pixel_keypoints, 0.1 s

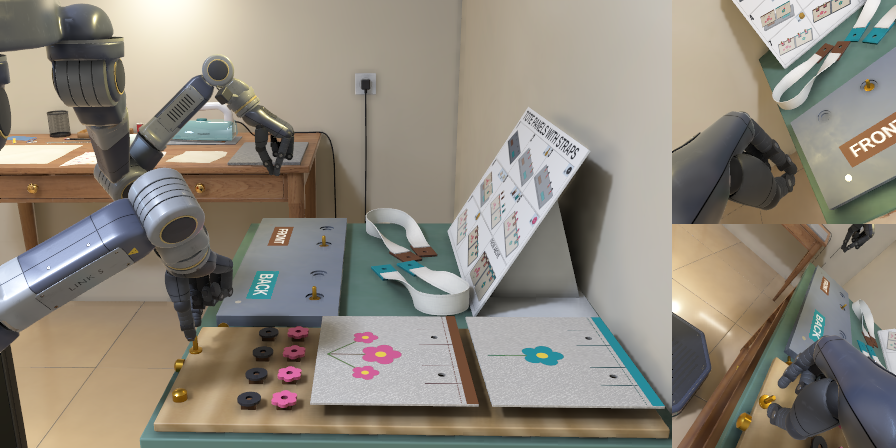R -194 136 956, 2 94 35, 4 -35 93, 10, tips 15 29 124, 15 65 126, 6 44 74, -10 40 66, -21 38 59. L -127 -116 1504, 2 95 30, -100 0 4, 0, tips 12 -39 123, 19 -48 125, 7 -44 68, -10 -42 61, -22 -40 55. Base. Camera 473, -1 -95 -30

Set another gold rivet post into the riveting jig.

R350541505356668507361655503t500500500i500500500m500500500r500500500l500500500 Lt502496499i500498500m500500500r500500500l501500500 B500500500
